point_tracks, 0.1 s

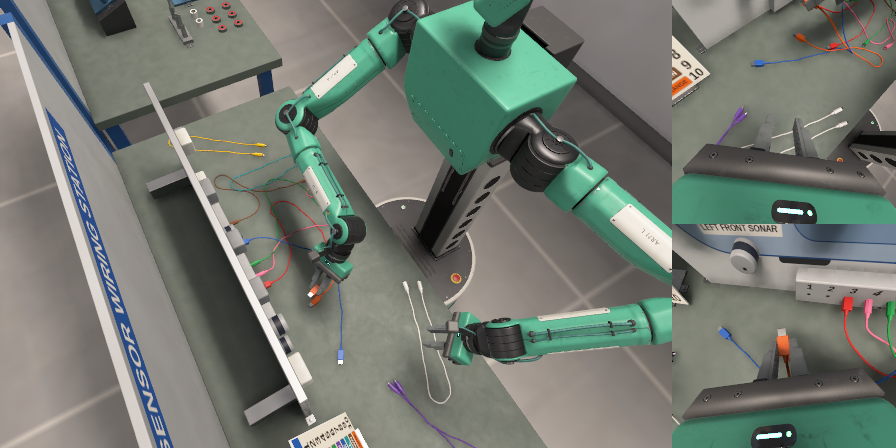R -53 176 1148, -40 77 50, -75 -59 30, 16. L 237 282 1033, -57 19 80, 37 -81 46, 28. Base. Camera 1216, 3 -48 -88
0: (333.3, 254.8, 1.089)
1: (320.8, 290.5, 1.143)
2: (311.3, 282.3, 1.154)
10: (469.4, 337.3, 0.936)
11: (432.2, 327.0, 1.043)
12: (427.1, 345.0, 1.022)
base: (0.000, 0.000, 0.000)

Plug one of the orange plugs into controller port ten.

0: (332.9, 237.9, 1.065)
1: (317.1, 272.7, 1.122)
2: (311.9, 267.9, 1.129)
10: (469.4, 337.3, 0.936)
11: (432.2, 327.1, 1.043)
12: (427.1, 345.0, 1.022)
